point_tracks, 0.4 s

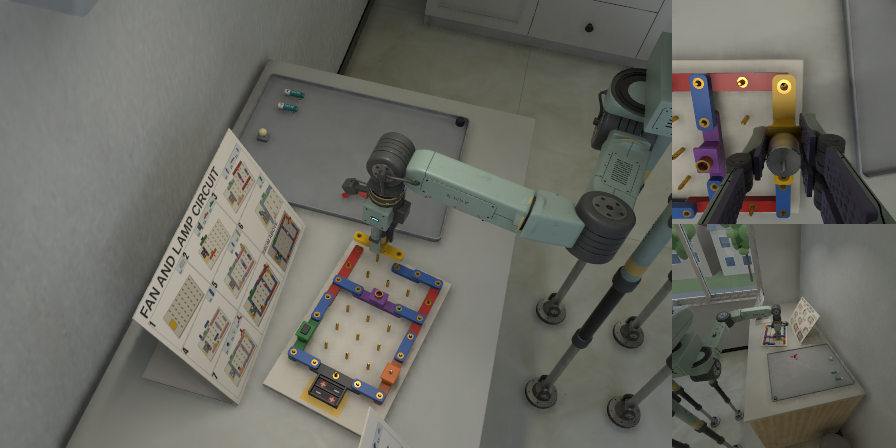R 87 30 1371, -3 57 82, 48 -71 52, 26. Base. Camera 1227, 3 -58 -82
0: (383.5, 201.9, 1.272)
1: (373.1, 246.2, 1.359)
2: (383.4, 229.5, 1.383)
base: (0.000, 0.000, 0.000)

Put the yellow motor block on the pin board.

0: (382.7, 204.4, 1.278)
1: (373.5, 246.7, 1.367)
2: (381.5, 233.4, 1.386)
